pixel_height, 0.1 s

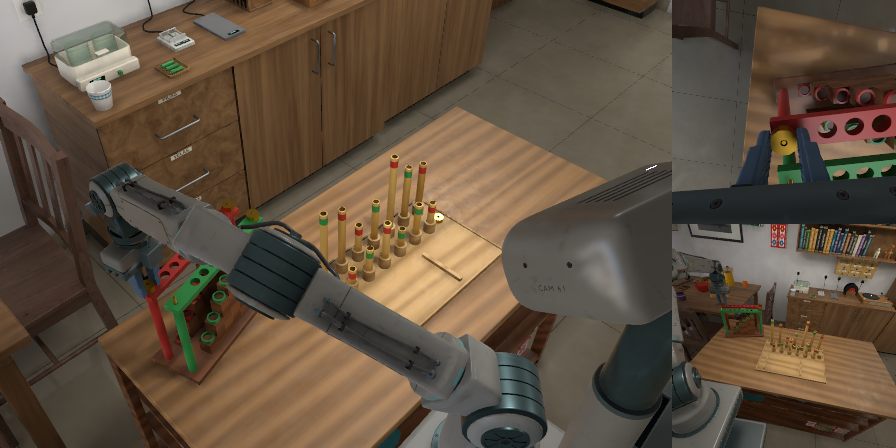R -340 880 763, 0 100 0, 51 0 86, 24. Base. Camera 1119, 0 69 72, 100 0 0

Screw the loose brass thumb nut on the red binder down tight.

R147284235500519500476
